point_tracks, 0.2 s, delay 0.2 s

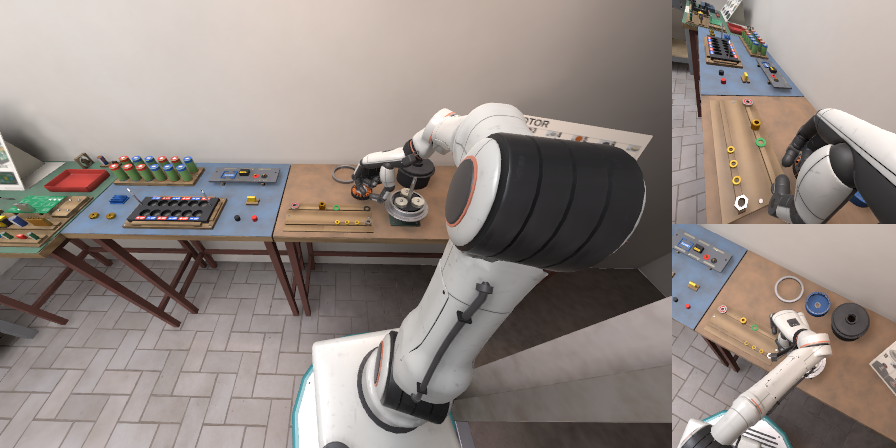R 104 -88 741, -18 76 63, -72 -54 45, 5, tips 24 47 153, 26 84 156, 9 62 104, -14 57 92, -30 56 83. Base. Head -9 49. Camera 1415, 0 -66 -75
0: (377.1, 162.8, 0.666)
1: (369.2, 198.2, 0.736)
2: (363.4, 194.6, 0.747)
3: (0.024, 0.047, 0.153)
4: (0.026, 0.084, 0.156)
5: (0.009, 0.062, 0.104)
6: (-0.014, 0.057, 0.092)
7: (-0.030, 0.056, 0.083)
base: (0.000, 0.000, 0.000)
head: (-0.151, 0.851)

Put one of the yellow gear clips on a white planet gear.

0: (368.4, 186.3, 0.658)
1: (359.6, 220.0, 0.726)
2: (354.8, 215.3, 0.740)
3: (0.024, 0.047, 0.154)
4: (0.026, 0.086, 0.157)
5: (0.009, 0.062, 0.106)
6: (-0.014, 0.057, 0.094)
7: (-0.030, 0.056, 0.085)
